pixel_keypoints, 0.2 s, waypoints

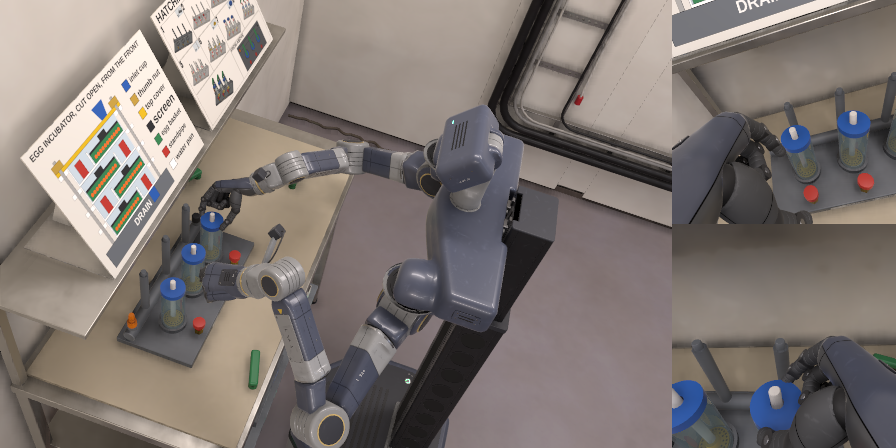R -304 -12 1712, -47 86 17, -84 -50 21, 30, tips 17 15 124, 15 77 125, 6 43 69, -10 41 61, -21 40 55. L -241 129 1481, -16 33 93, 97 23 9, 41, tips 16 -8 125, 15 -85 126, 7 -43 74, -10 -40 66, -22 -39 60. Base. Camera 2344, 17 -64 -75

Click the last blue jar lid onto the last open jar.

R398433506382502507371490505t502543485i506458484m500500498r500500498l500500498 L387567500399593500374585500t500500500i500500500m500500499r500500500l500500499 B500500500
